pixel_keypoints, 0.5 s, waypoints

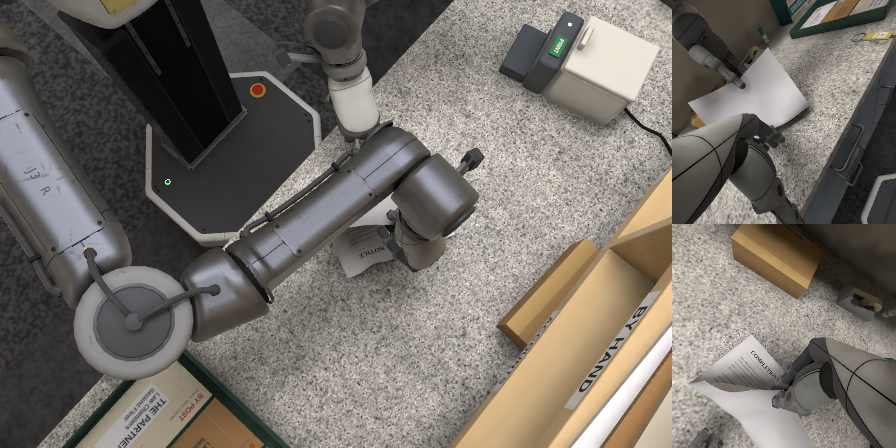R 94 -3 859, -39 -26 88, 42 81 42, 0, tips 17 41 136, 26 54 136, 7 54 137, -11 52 131. L 15 -165 962, -6 7 100, -40 -92 4, 104, tips 9 10 133, 25 -112 135, 6 -113 135, -11 -113 131. Camera 953, -1 -23 -97

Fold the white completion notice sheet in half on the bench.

R605534507558486500562505504t502516494i497490496m499494497r500501500 L515343520497326519523416516t500500500i500500500m500500500r500500500
